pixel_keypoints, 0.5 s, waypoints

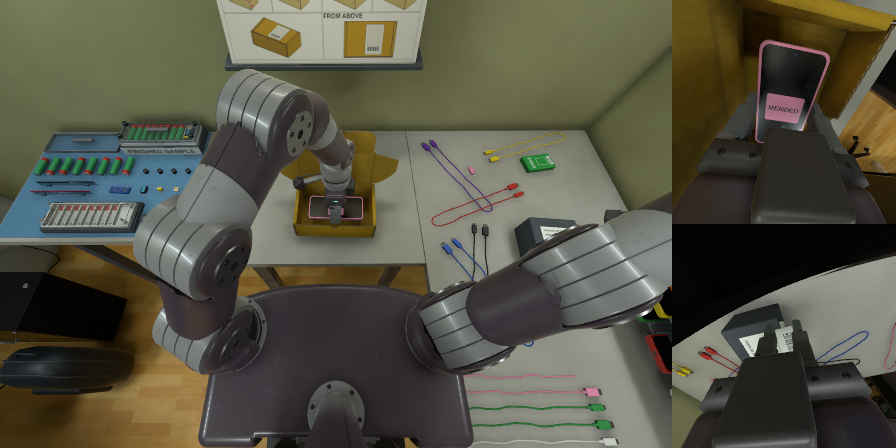R 619 73 652, 0 46 89, -16 88 -45, 25. L 0 -48 786, 0 45 89, -3 89 -45, 72. Base. Head 0 63. Camera 1538, 0 -45 -89

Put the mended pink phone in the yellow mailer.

R818513500 L499450555498503552499466545 B500500500 E501499
